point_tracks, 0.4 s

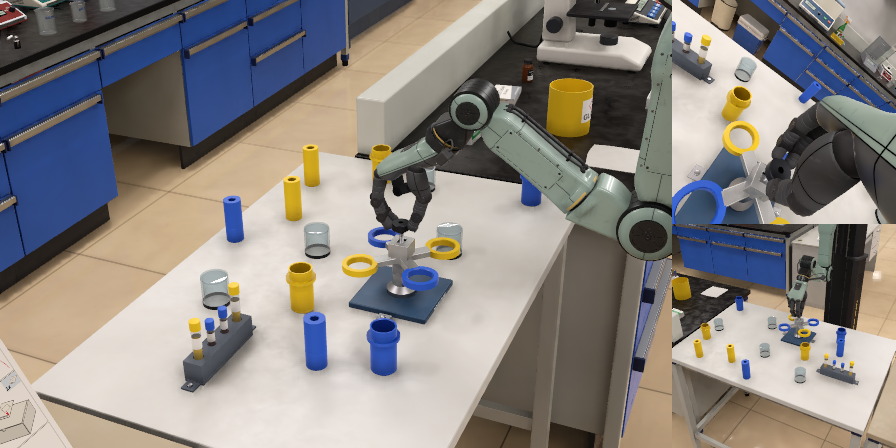R 117 -7 1666, 3 89 46, -88 -19 44, 24, tips 20 34 148, 31 77 150, 9 76 150, -13 52 67. Base. Camera 1755, -3 -89 -46
0: (400.1, 157.3, 1.611)
1: (411.3, 221.3, 1.656)
2: (389.2, 216.6, 1.675)
3: (0.020, 0.034, 0.148)
4: (0.031, 0.077, 0.150)
5: (0.009, 0.076, 0.150)
6: (-0.013, 0.052, 0.067)
base: (0.000, 0.000, 0.000)

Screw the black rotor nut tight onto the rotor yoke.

0: (400.3, 162.6, 1.615)
1: (407.7, 225.4, 1.664)
2: (393.2, 222.3, 1.677)
3: (0.024, 0.067, 0.136)
4: (0.029, 0.059, 0.144)
5: (0.007, 0.060, 0.142)
